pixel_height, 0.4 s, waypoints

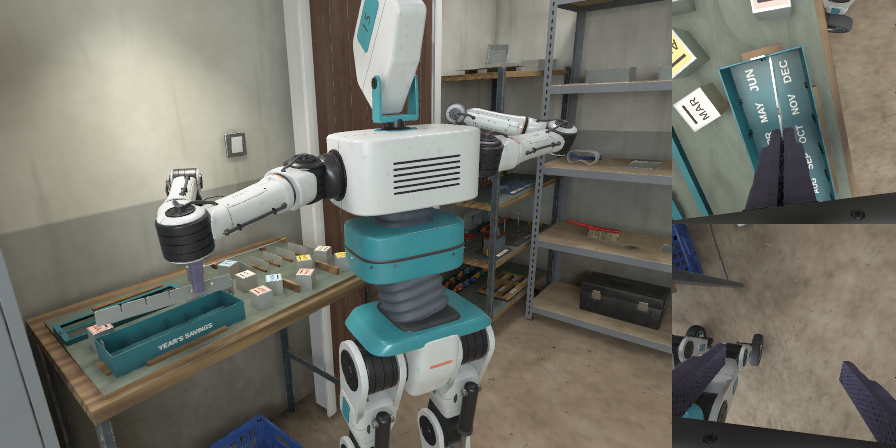R 361 348 1387, 0 100 0, 93 0 37, 128. L -364 441 985, -3 100 -3, 63 0 -78, 2. Base. Camera 566, -2 29 96, 100 6 0

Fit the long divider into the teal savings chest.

R452194219 L198297094498499502498 B500500500
